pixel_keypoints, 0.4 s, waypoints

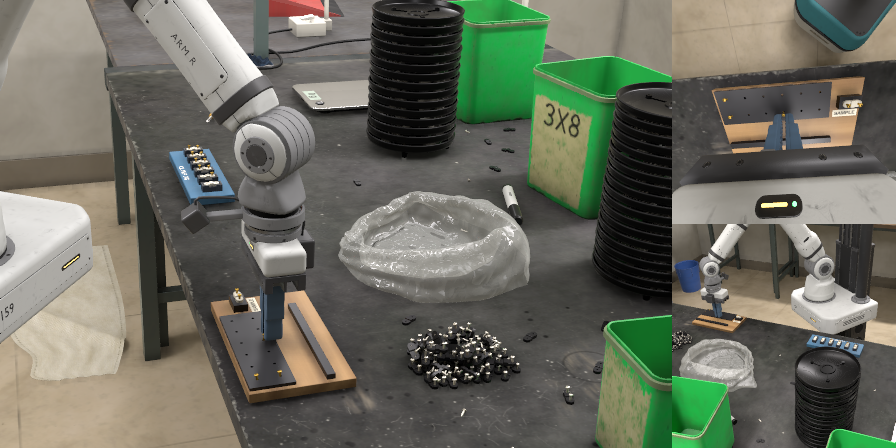R -75 118 1153, -4 91 41, -31 -41 86, 5. Camera 1385, 3 -91 -42

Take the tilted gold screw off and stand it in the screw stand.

R435513500438661498431642503
